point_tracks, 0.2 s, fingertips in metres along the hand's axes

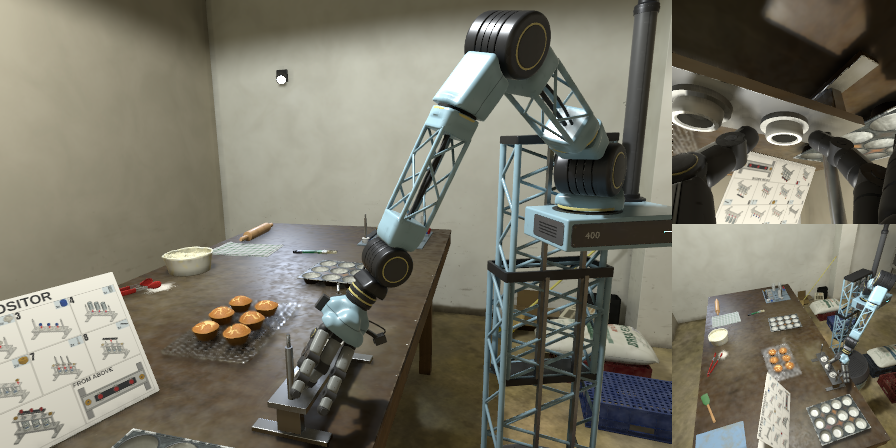R -61 298 891, -59 81 9, 9 17 -98, 53, tips 0 -40 176, 30 119 162, 0 37 178, -30 120 162. Base. Camera 566, -3 -98 -20
0: (339.5, 322.4, 0.881)
1: (304.7, 359.9, 0.927)
2: (305.5, 377.9, 0.856)
3 thumb: (0.000, -0.040, 0.176)
4 index: (0.030, 0.119, 0.162)
5 middle: (0.000, 0.037, 0.178)
6 ring: (-0.030, 0.120, 0.162)
base: (0.000, 0.000, 0.000)

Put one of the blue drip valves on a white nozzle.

0: (339.5, 322.4, 0.881)
1: (304.7, 359.9, 0.928)
2: (305.5, 377.9, 0.855)
4 index: (0.030, 0.124, 0.157)
6 ring: (-0.030, 0.125, 0.158)
base: (0.000, 0.000, 0.001)
